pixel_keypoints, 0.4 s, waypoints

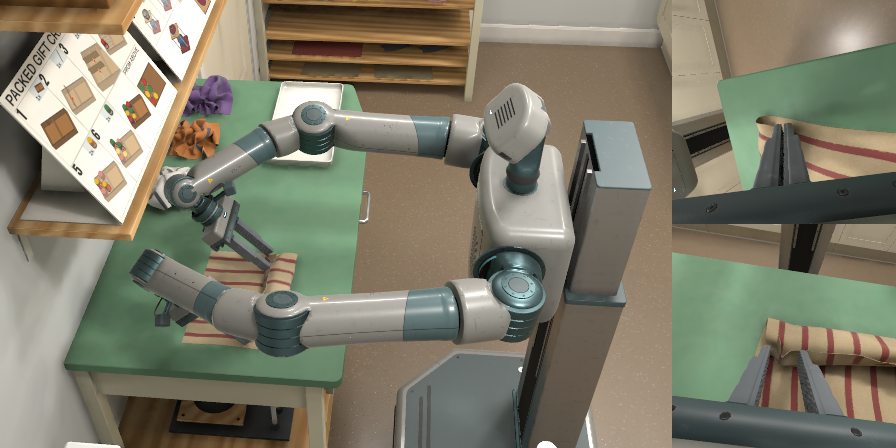R -167 78 1904, 67 58 46, -10 69 -72, 38. L -197 243 1744, 68 58 45, -73 45 52, 2. Base. Camera 2195, -2 -73 -69

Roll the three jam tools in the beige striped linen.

R391501501429533501425559501 L367622500405670501413662499 B500500500
